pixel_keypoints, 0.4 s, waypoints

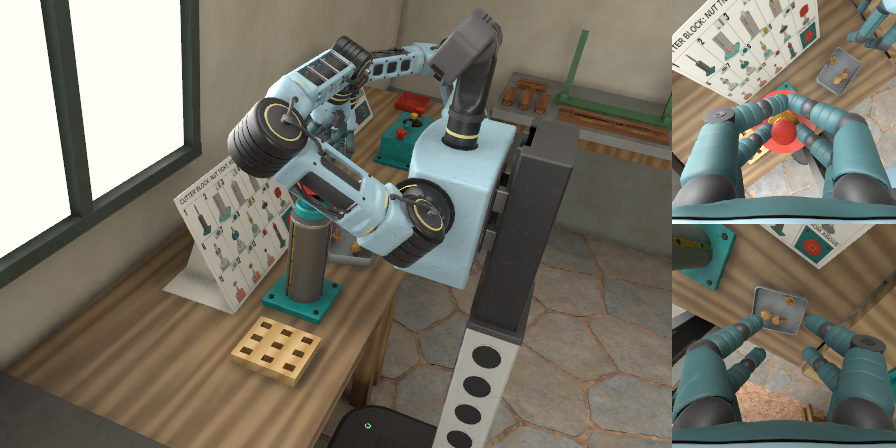R 2 -172 1541, -11 84 53, -20 -54 82, 38, tips 19 -27 131, 19 27 131, -19 27 131, -19 -27 131. L -43 -177 1284, -30 55 78, 87 -17 46, 0, tips 19 8 125, 19 -2 123, -19 -17 130, -19 18 130. Base. Camera 954, 11 -84 -53

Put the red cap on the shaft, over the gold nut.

R505330500502405498498388502t500500500i500500500m500501499r500499500 L496310498487370502470372495t500512505i500484506m500503499r500496499 B500500500
